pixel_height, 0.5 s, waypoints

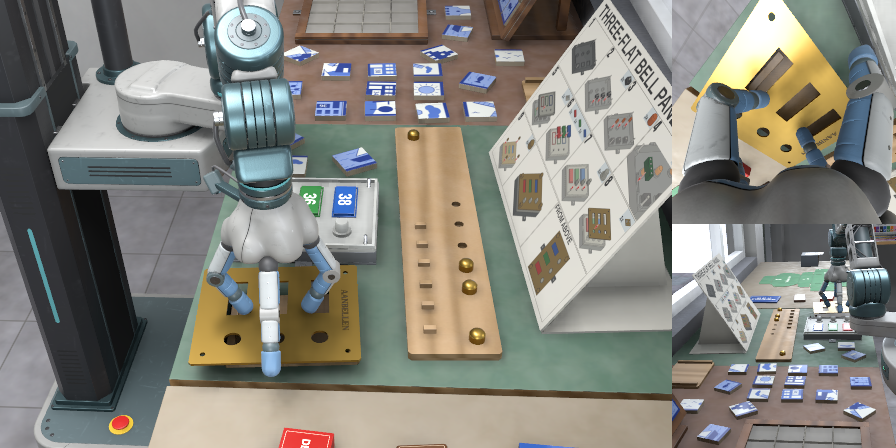R -92 677 762, 0 100 0, 100 0 1, 59, tips 0 -38 156, 105 0 152, 0 39 157, -114 0 147. Base. Camera 725, -2 59 80, 100 3 0

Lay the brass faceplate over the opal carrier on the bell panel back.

R285241078500501500485t500532485i498500501m500452472r501500501 B500500500
